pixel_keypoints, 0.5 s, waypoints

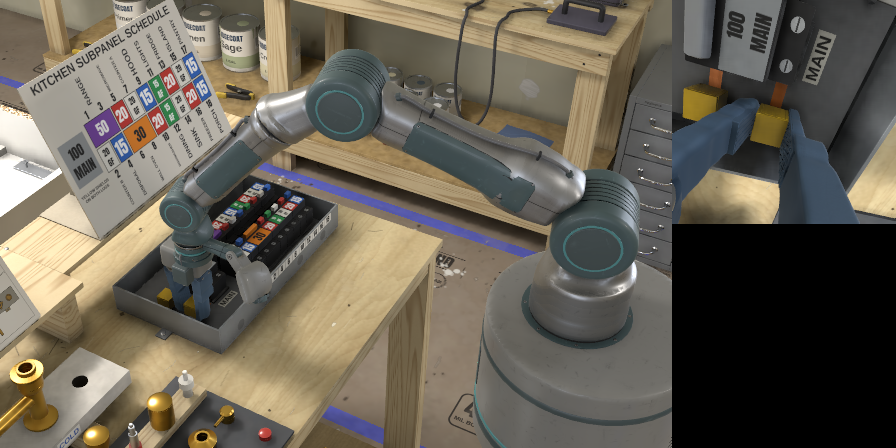R -251 160 1688, 0 79 62, 87 31 -39, 26. Base. Camera 2065, 0 -79 -62

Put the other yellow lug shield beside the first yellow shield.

R359553498357622497373631500 B500500500
